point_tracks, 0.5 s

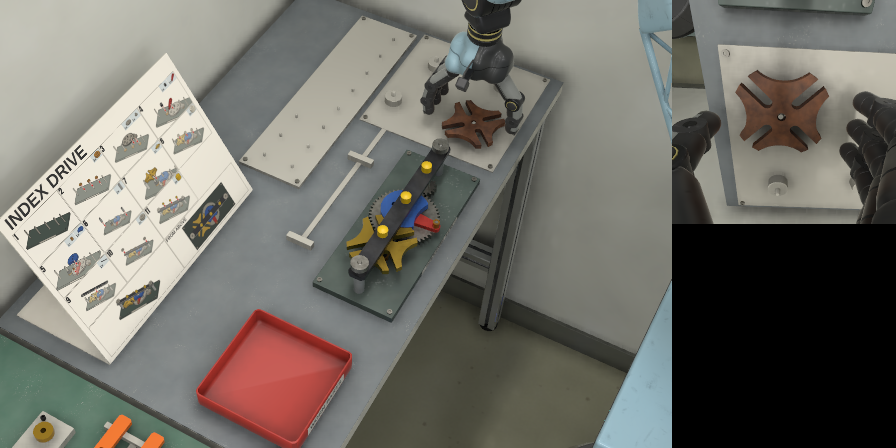R 256 -213 1877, 0 63 77, -87 -38 31, 132, tips 0 -78 176, 30 76 178, 0 77 179, -30 76 178. Base. Camera 1371, 0 -63 -78
0: (479.7, 59.2, 1.784)
1: (510.3, 122.5, 1.853)
2: (435.8, 94.3, 1.901)
3: (0.000, -0.078, 0.176)
4: (0.030, 0.076, 0.178)
5: (0.000, 0.077, 0.179)
6: (-0.030, 0.076, 0.178)
base: (0.000, 0.000, 0.000)

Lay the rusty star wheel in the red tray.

0: (477.9, 70.4, 1.805)
1: (500.4, 129.6, 1.879)
2: (442.2, 107.3, 1.917)
3: (0.000, -0.065, 0.176)
4: (0.030, 0.056, 0.178)
5: (0.000, 0.057, 0.178)
6: (-0.030, 0.056, 0.178)
